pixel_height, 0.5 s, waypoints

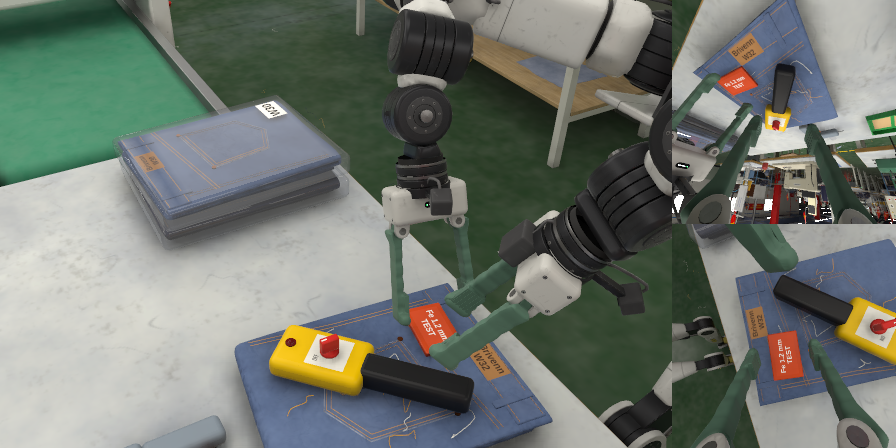R 126 640 682, 12 91 -39, -96 0 -29, 77. L 129 554 555, -55 81 18, -31 0 -95, 68. Camera 726, 0 60 80, 100 0 0

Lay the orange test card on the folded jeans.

R442240161500500500500 L455326172
